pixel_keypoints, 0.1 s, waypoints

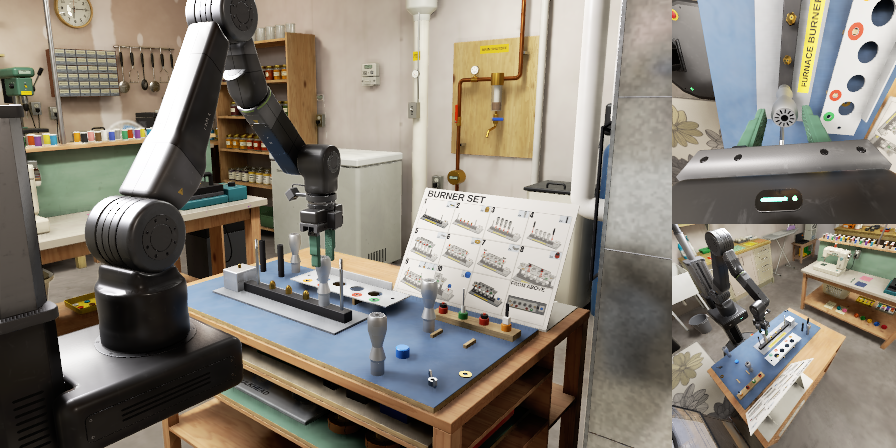R -30 79 1299, 2 97 22, 53 -20 83, 48. Base. Camera 524, -2 -97 -22

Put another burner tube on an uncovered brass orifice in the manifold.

R488463495 B500500500
